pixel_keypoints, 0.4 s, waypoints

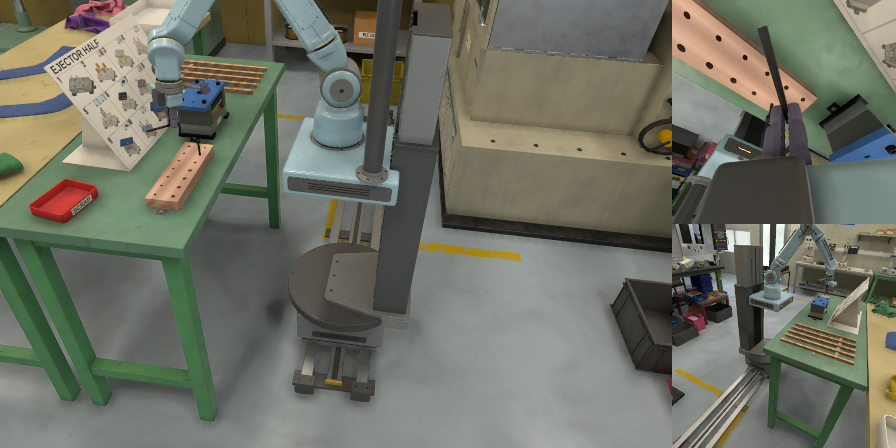R -435 -271 1327, -10 81 58, -68 -48 55, 5. Base. Camera 1597, 4 -77 -63

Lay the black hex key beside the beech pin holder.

R341303526342369521339365518 B500500500
